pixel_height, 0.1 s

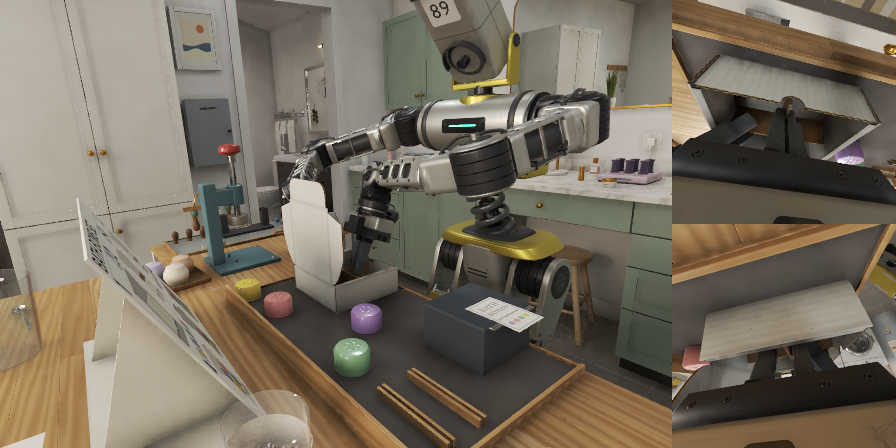R -29 313 830, 35 78 -52, 83 0 56, 20. L 27 315 810, -31 93 -22, 56 -1 -83, 2. Base. Camera 363, -2 25 97, 100 6 0

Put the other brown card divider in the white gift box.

R331265050 L356268047500500499518
